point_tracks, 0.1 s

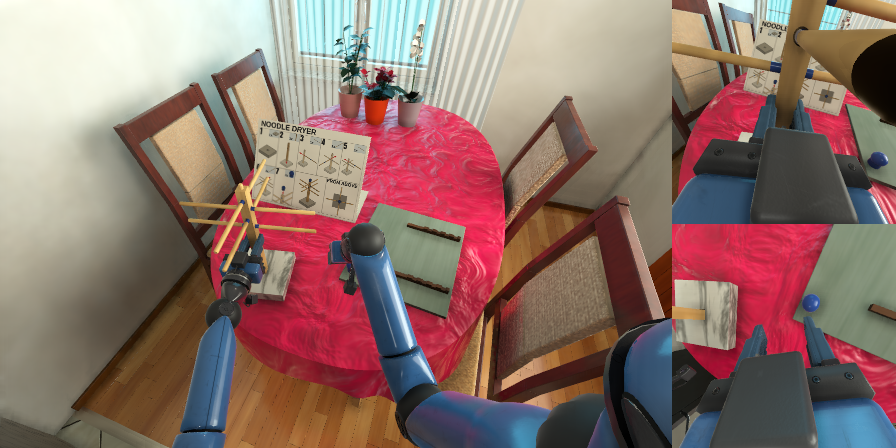R 16 93 832, -19 26 95, 98 -2 20, 52. L -219 42 832, 12 -71 69, 99 8 -8, 23. Base. Head -14 45. Camera 782, 0 -71 -70
0: (351.8, 249.4, 0.718)
1: (327.7, 258.0, 0.824)
2: (354.0, 256.9, 0.839)
10: (238.7, 275.5, 0.749)
11: (261.4, 239.3, 0.830)
12: (245.9, 237.9, 0.834)
base: (0.000, 0.000, 0.000)
head: (-0.250, 0.780)

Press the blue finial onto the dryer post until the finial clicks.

0: (358.5, 254.1, 0.753)
1: (337.0, 262.0, 0.862)
2: (362.2, 259.2, 0.874)
10: (238.7, 275.5, 0.749)
11: (257.2, 238.9, 0.831)
12: (250.0, 238.3, 0.833)
